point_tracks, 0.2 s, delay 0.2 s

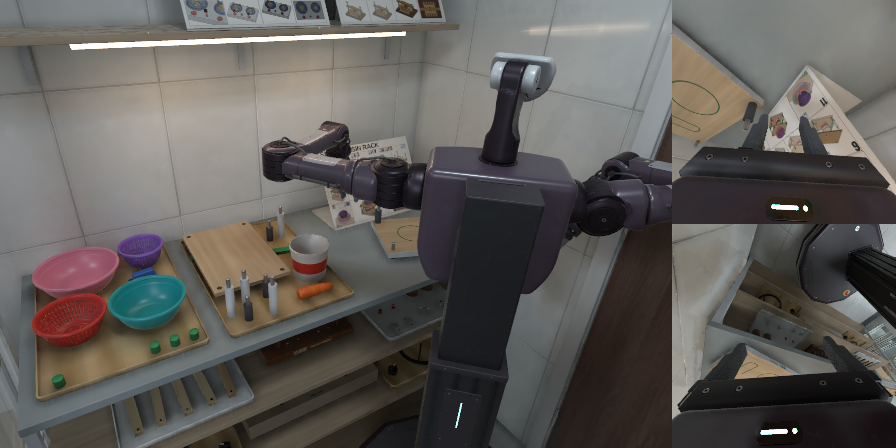R 630 53 1315, -40 71 58, -41 43 -81, 110. L 49 -98 1601, 20 64 75, -84 -28 46, 44. Base. Camera 823, 2 -88 -48
0: (579.8, 211.5, 1.245)
1: (550.7, 231.2, 1.367)
2: (549.7, 251.8, 1.262)
10: (342.6, 171.0, 1.511)
11: (341.1, 193.2, 1.615)
12: (356.6, 197.7, 1.586)
base: (0.000, 0.000, 0.000)

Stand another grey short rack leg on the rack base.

10: (313.1, 171.4, 1.478)
11: (313.4, 192.3, 1.585)
12: (329.2, 196.5, 1.559)
